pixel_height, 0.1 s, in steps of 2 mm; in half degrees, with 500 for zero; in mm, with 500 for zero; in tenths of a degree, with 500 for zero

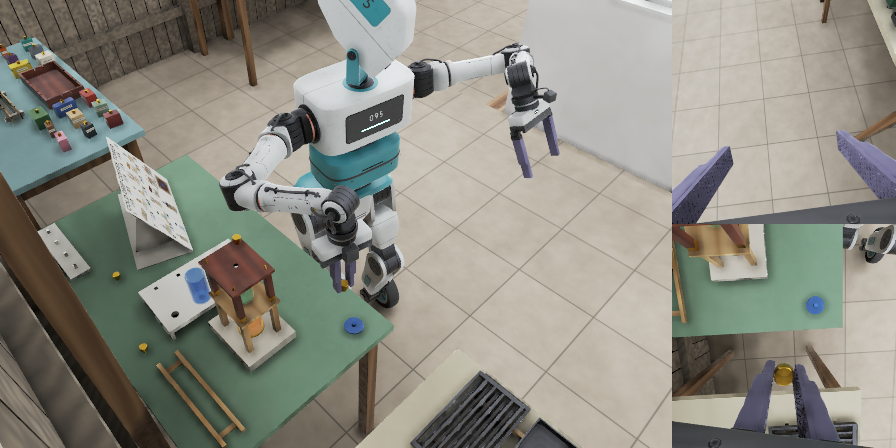R -10 1009 789, 0 100 0, 85 0 52, 23. L 554 982 1188, 34 87 -36, -73 0 -69, 128. Base. Camera 2112, -2 72 70, 100 3 0

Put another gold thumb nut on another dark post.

R342282552500500500477 L540161565500500500500 B500500437
